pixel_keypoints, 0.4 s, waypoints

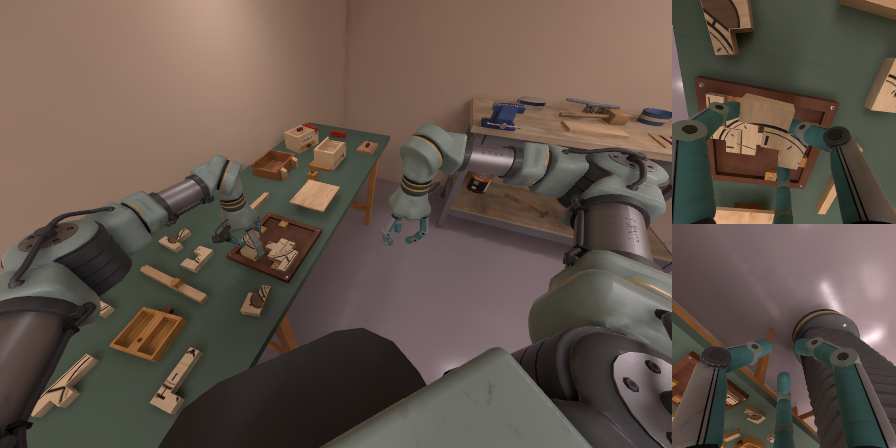R 170 30 591, 0 71 70, 2 70 -71, 39, tips 0 -25 146, 20 11 147, -30 17 147. L -263 59 674, -3 73 69, -95 19 -24, 71, tips 0 13 147, 50 -30 146, -50 -30 146. Base. Camera 605, 0 -71 -70

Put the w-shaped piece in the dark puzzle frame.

R573462499560506495564526504i499501501m500500500 L415492560411538555436528553t500490496i491510500m509509500 B500500500
